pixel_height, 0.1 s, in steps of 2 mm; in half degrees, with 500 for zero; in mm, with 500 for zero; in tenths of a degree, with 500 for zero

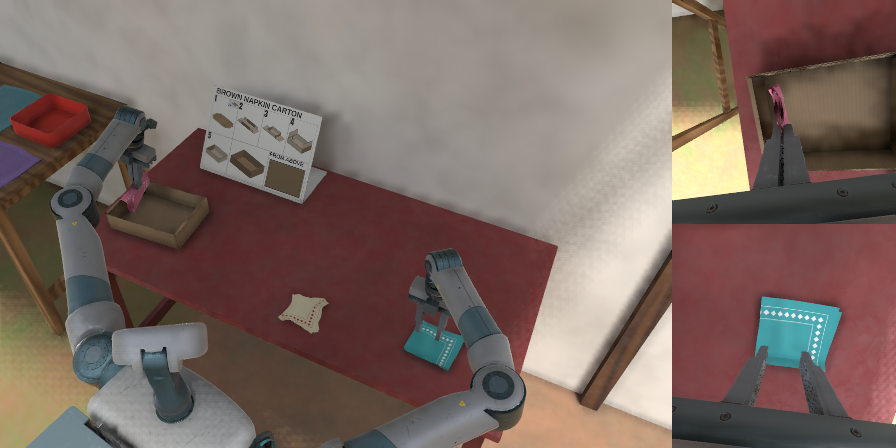R 269 1278 895, 0 100 -1, 88 0 -47, 45. L -610 1229 1408, -16 98 6, 92 17 -35, 2. Base. Camera 2158, 1 70 71, 100 -2 0

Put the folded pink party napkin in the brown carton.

R428330440500500500500 L139189451503500504503 B500500500
